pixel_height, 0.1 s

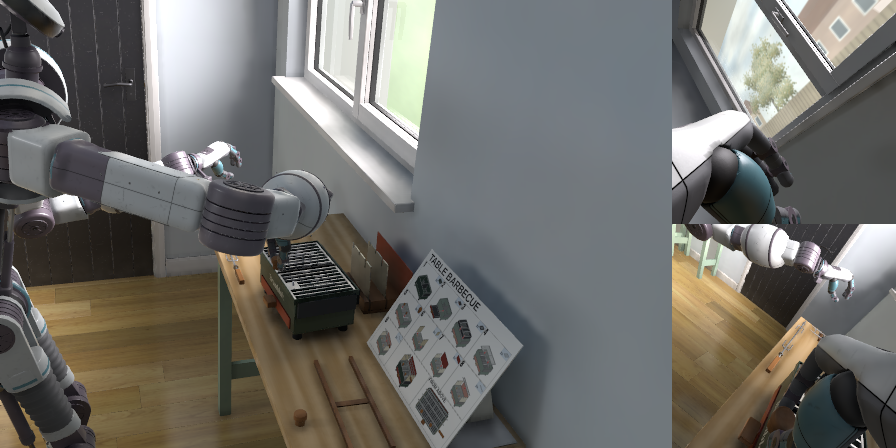R -89 861 1582, -1 100 -1, -45 0 89, 11, tips 21 37 153, 23 81 155, 9 56 79. L -291 869 2216, 39 69 61, -36 73 -59, 24, tips 22 -36 153, 30 -80 155, 6 -81 155. Base. Camera 1053, 3 43 90, 100 -7 0

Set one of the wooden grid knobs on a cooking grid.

R277248192501499500489t501513496i502487496m500499501 L231168184500500500500t500500500i500499500 B500500500
